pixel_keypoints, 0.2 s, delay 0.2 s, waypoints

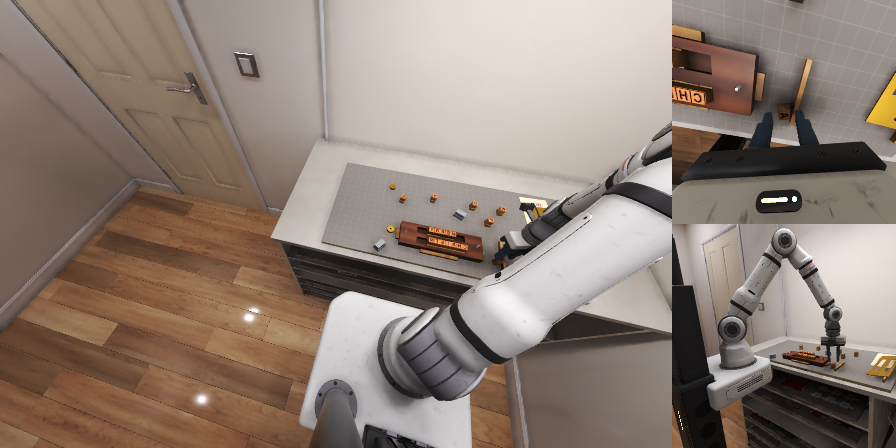R 541 101 716, 0 54 84, 100 -3 2, 32. Base. Camera 1574, 0 -54 -84

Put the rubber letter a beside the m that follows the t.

R690522527
